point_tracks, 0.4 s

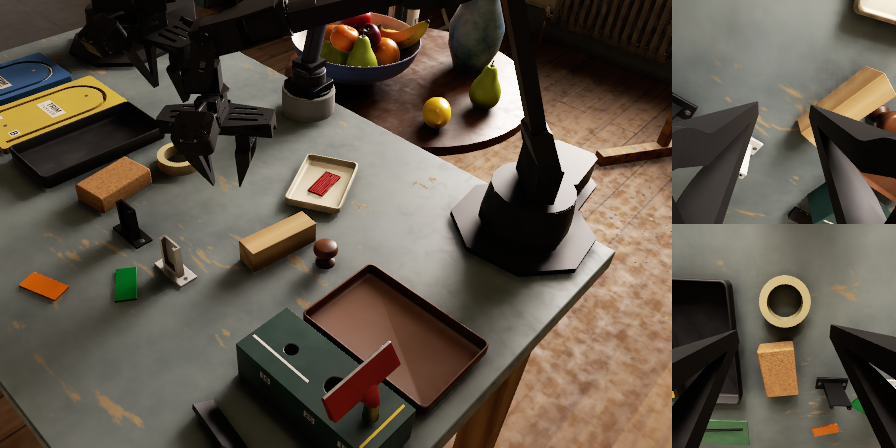R -258 -209 985, -2 73 68, 79 43 -44, 66. L -154 -63 896, 1 80 60, 99 6 -10, 37. Camera 641, 5 -76 -65
0: (153.2, 12.4, 0.903)
1: (148.3, 77.8, 1.004)
2: (185.9, 96.7, 0.966)
10: (213.9, 99.2, 0.825)
11: (244.8, 179.0, 0.894)
12: (205.0, 177.0, 0.899)

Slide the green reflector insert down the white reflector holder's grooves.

0: (153.1, 12.4, 0.903)
1: (148.2, 77.8, 1.004)
2: (185.9, 96.8, 0.966)
10: (152.5, 112.3, 0.794)
11: (187.8, 197.4, 0.855)
12: (144.2, 198.7, 0.853)
